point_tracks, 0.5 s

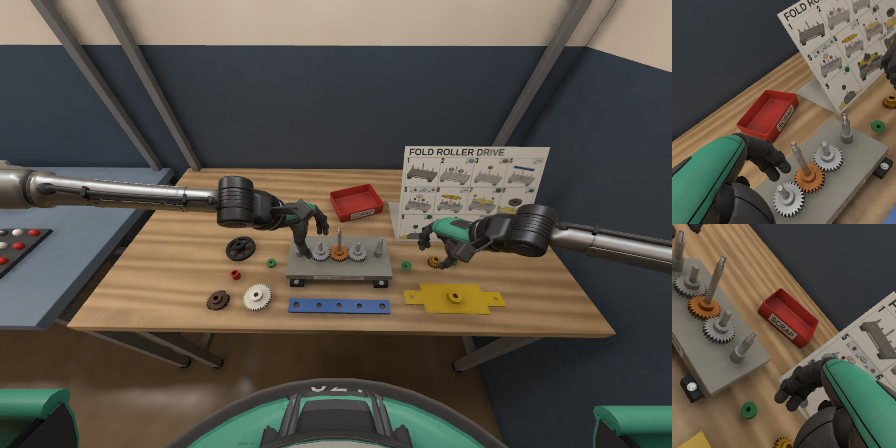R 237 74 544, -1 67 74, -40 -68 61, 46, tips 15 16 124, 24 77 126, 6 77 125, -10 40 66, -22 39 60. L -48 41 519, 26 73 63, -37 68 -64, 59, tips 15 -11 125, 24 -85 126, 6 -85 126, -10 -41 66, -22 -39 59. Base. Head 0 47. Camera 604, 0 -66 -75
0: (452.5, 219.6, 0.456)
1: (442.1, 264.2, 0.524)
2: (423.9, 243.3, 0.565)
3: (0.015, 0.016, 0.124)
4: (0.024, 0.077, 0.126)
5: (0.006, 0.077, 0.125)
6: (-0.010, 0.040, 0.066)
7: (-0.022, 0.039, 0.060)
10: (295.0, 199.3, 0.443)
11: (306.5, 253.8, 0.494)
12: (321.1, 228.8, 0.544)
13: (0.015, -0.011, 0.125)
14: (0.024, -0.085, 0.126)
15: (0.006, -0.085, 0.126)
16: (-0.010, -0.041, 0.066)
17: (-0.022, -0.039, 0.059)
base: (0.000, 0.000, 0.000)
head: (0.001, 0.821)

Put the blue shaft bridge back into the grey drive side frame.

0: (412.5, 257.9, 0.470)
1: (402.9, 297.1, 0.538)
2: (394.5, 272.8, 0.581)
7: (-0.021, 0.039, 0.060)
10: (285.9, 251.7, 0.470)
11: (296.1, 292.9, 0.534)
12: (302.3, 268.9, 0.579)
13: (0.015, -0.017, 0.125)
14: (0.023, -0.077, 0.126)
15: (0.006, -0.078, 0.126)
16: (-0.010, -0.041, 0.065)
17: (-0.021, -0.039, 0.060)
head: (0.001, 0.819)
